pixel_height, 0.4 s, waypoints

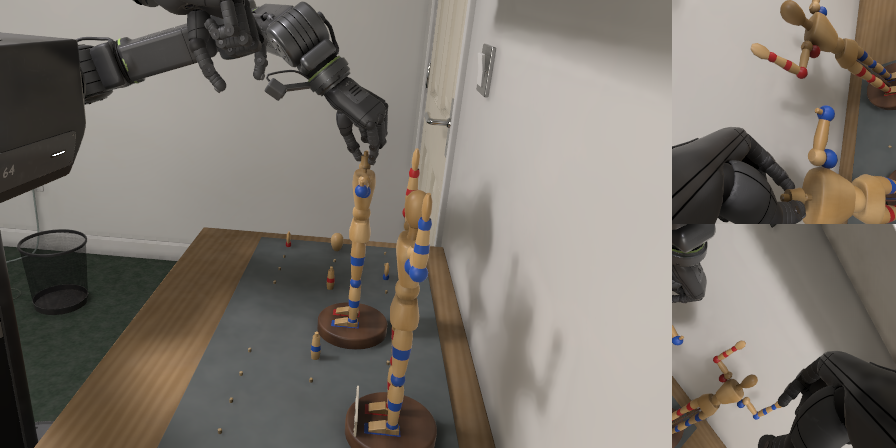R -99 83 609, 33 91 -25, 94 -33 4, 18, tips 13 18 105, 13 61 105, 5 36 62, -9 34 55, -18 33 50. L 59 221 822, 22 93 30, -80 0 60, 4, tips 13 -26 105, 13 -49 106, 6 -37 57, -8 -35 50, -18 -34 46. Base. Camera 538, 2 38 93, 100 -6 0

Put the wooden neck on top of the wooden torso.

R237074456500500500501t500500500i500500500m500500500l501500499 L366158314501500504496t500494499i501506498m500500500r500500500l500500500 B500500500
